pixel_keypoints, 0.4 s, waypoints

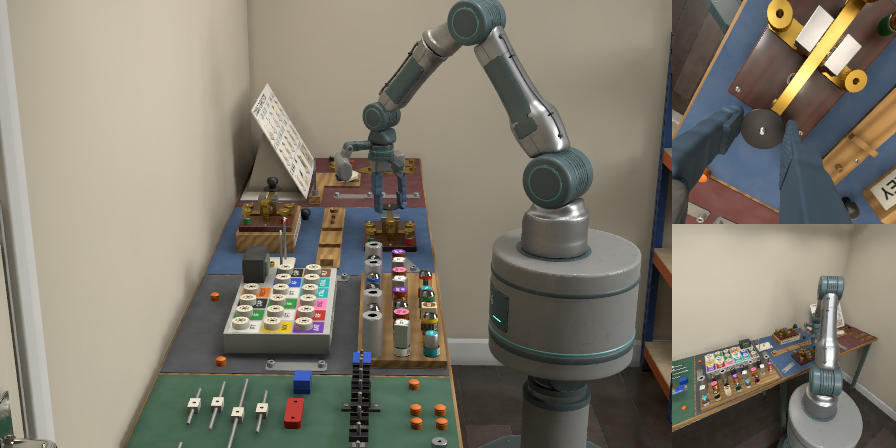R 119 -43 2655, 1 95 33, -95 10 -28, 48. Base. Camera 1626, -1 -95 -32

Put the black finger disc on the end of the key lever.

R544409500559472501528477499 B500500500
